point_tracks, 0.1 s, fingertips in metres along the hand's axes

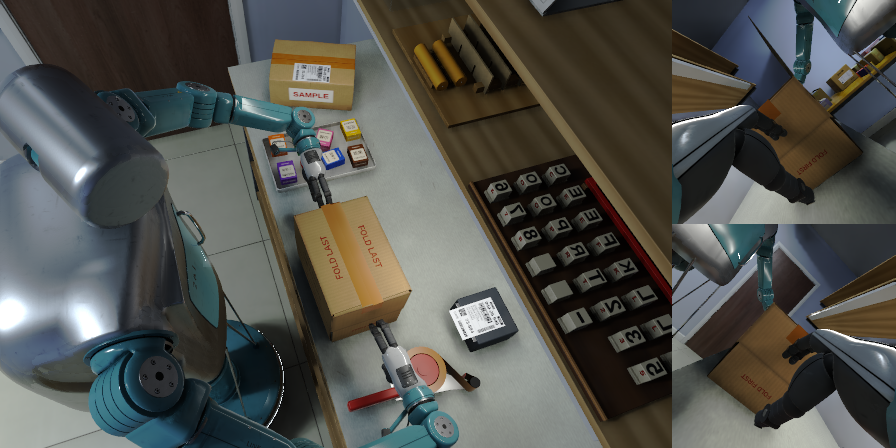R 100 277 1053, -26 -15 95, -24 -94 -22, 88, tips 15 -5 124, 21 99 126, 4 98 125. L -42 -57 1237, 20 90 38, -29 -31 90, 87, tips 15 5 125, 21 -94 128, 4 -99 126. Base. Camera 1161, 4 -49 -87
0: (400.6, 370.8, 0.939)
1: (384.8, 367.6, 1.065)
2: (374.1, 324.9, 1.041)
3 thumb: (0.015, -0.005, 0.124)
4 index: (0.021, 0.099, 0.126)
5 middle: (0.004, 0.098, 0.125)
10: (309.1, 157.8, 1.191)
11: (313.9, 196.0, 1.285)
12: (324.6, 207.1, 1.189)
13 thumb: (0.015, 0.005, 0.125)
14 index: (0.021, -0.094, 0.128)
15 middle: (0.004, -0.099, 0.126)
base: (0.000, 0.000, 0.000)

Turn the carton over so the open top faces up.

0: (399.1, 369.2, 0.943)
1: (383.8, 366.4, 1.069)
2: (373.1, 323.8, 1.046)
5 middle: (0.004, 0.099, 0.125)
10: (309.1, 158.1, 1.192)
11: (313.9, 196.2, 1.286)
12: (324.6, 207.3, 1.190)
13 thumb: (0.016, 0.005, 0.124)
14 index: (0.021, -0.098, 0.125)
